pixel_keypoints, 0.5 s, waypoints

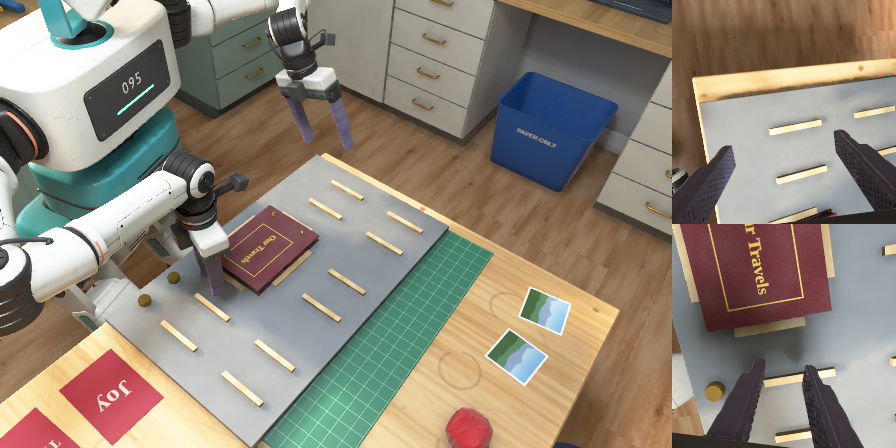R -230 102 998, -3 68 73, 55 62 -56, 40. L -19 -185 1185, 29 74 61, 76 22 -61, 104. Base. Camera 880, 3 -68 -73

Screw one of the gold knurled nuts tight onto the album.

R366516500370564500383597500 L474302500512379500470368500 B473500500
